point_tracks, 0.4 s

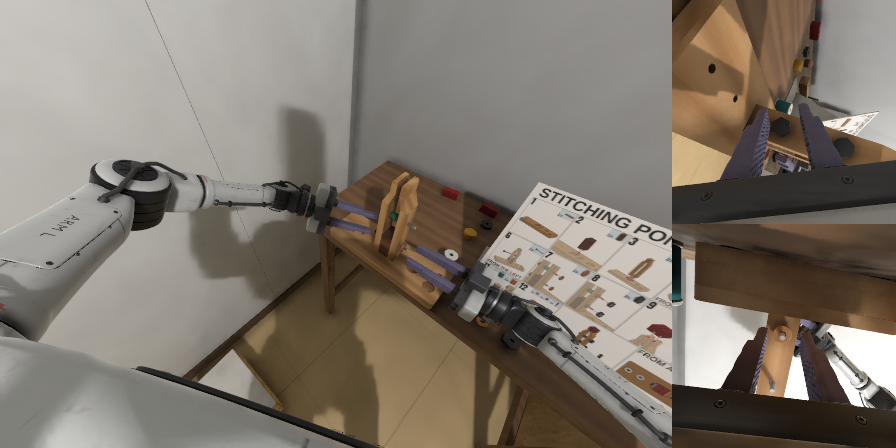R 204 83 582, -73 -46 50, -68 56 -47, 40. L 94 -4 649, 94 26 21, 33 -85 -42, 37. Base. Head 15 47. Camera 561, 0 -68 -73
0: (462.8, 283.5, 0.522)
1: (421.1, 248.2, 0.597)
2: (408.9, 263.1, 0.568)
10: (327.9, 210.3, 0.624)
11: (372.0, 212.9, 0.637)
12: (364.2, 230.0, 0.661)
base: (0.000, 0.000, 0.000)
head: (0.264, 0.820)

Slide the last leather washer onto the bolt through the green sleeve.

0: (501.6, 285.6, 0.467)
1: (444.3, 265.0, 0.567)
2: (437.7, 286.6, 0.539)
10: (320.8, 200.5, 0.605)
11: (367.5, 193.6, 0.592)
12: (364.2, 210.3, 0.631)
head: (0.262, 0.820)
